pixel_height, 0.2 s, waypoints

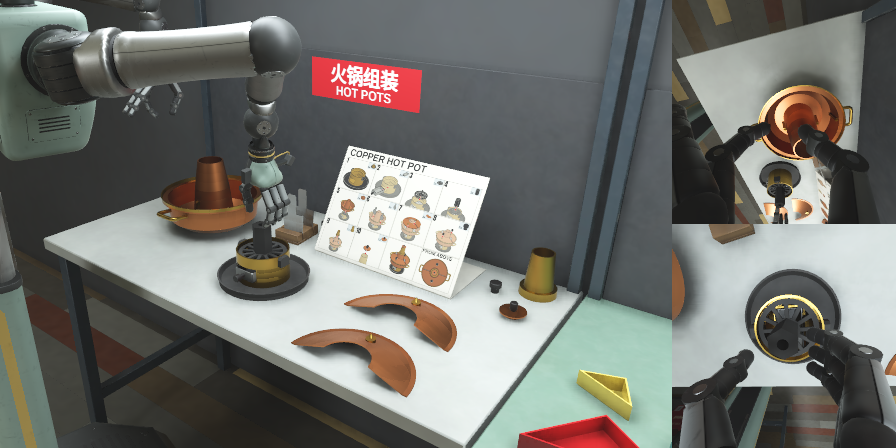R -172 569 1354, -4 99 13, 76 12 -64, 63, tips 0 -45 145, 23 34 146, 0 36 146, -23 34 146. L -498 421 1762, 1 100 0, 81 -1 59, 32, tips 0 26 145, 23 -102 129, 0 -24 147, -23 -102 129. Base. Camera 748, 0 40 92, 100 -1 0

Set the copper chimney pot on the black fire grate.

R261210185500500500497t500503500i500503500m500500500r500502500 L163110327500500500501t500500500i500500500m500500500r500500500 B500500500
